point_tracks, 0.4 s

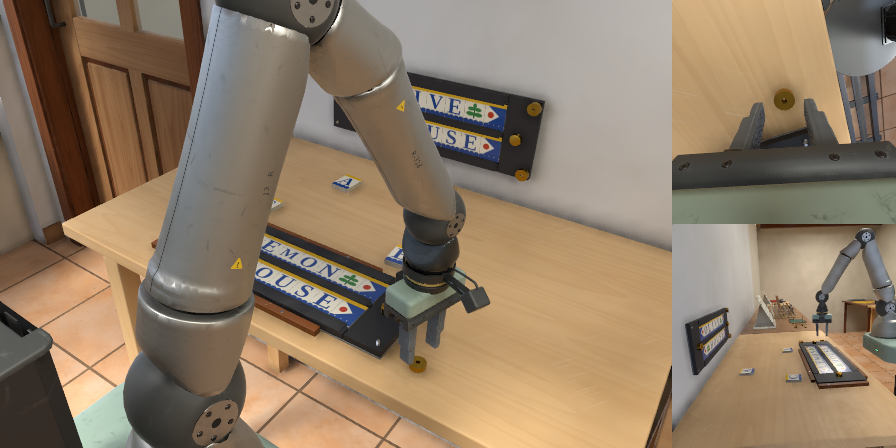R 122 176 863, 0 85 53, -78 33 -53, 42. Base. Camera 1512, 0 -85 -53
0: (426.2, 278.5, 0.799)
1: (434.1, 335.7, 0.880)
2: (403.7, 354.5, 0.847)
base: (0.000, 0.000, 0.000)

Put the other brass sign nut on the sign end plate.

0: (425.3, 286.8, 0.807)
1: (433.3, 342.6, 0.887)
2: (403.0, 361.7, 0.854)
